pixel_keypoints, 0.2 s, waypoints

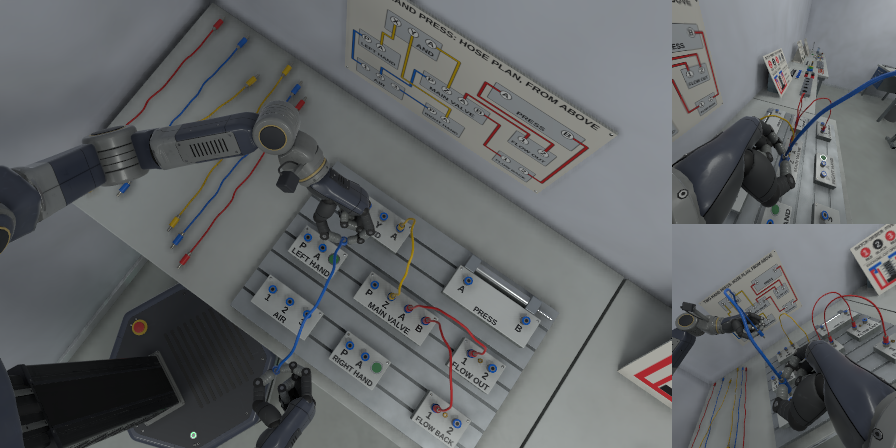R -98 234 949, -35 -74 58, 93 -33 14, 2, tips 18 34 107, 19 57 108, 7 45 63, -10 43 57, -22 42 51. L 15 34 1001, -3 82 57, -100 -5 3, 2, tips 17 -34 107, 18 -57 108, 7 -45 64, -10 -43 57, -22 -42 52. Base. Camera 1237, 0 -20 -98

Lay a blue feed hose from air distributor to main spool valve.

R467783552440690548450685548t501505498i501496498m500500500r500500500l500500500 L521461539513544537522545537t501495498i502508495m500500499r500500500l500500500 B500500500
